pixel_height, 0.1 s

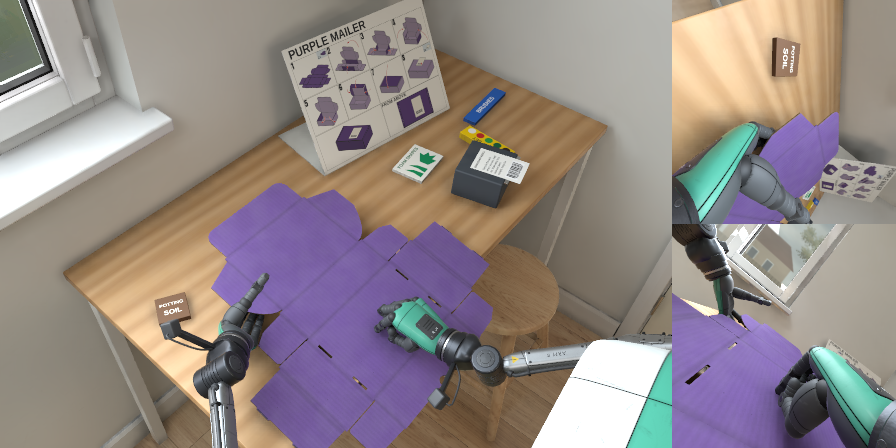R 87 992 664, -51 74 43, -57 -67 48, 0, tips 21 44 80, 17 48 125, 6 44 75, -10 40 66, -22 39 59. L -146 927 706, 42 -13 90, 38 -88 -30, 96, tips 15 12 123, 21 -105 124, 4 -107 125, -12 -107 122, -28 -104 102. Base. Camera 1014, 0 73 68, 100 0 0

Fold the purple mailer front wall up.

R377331005500500500500t500500500i500501500m500500500r500500500l500500500 L254288087500500500500t500500500i500497499m500501501 B500500500
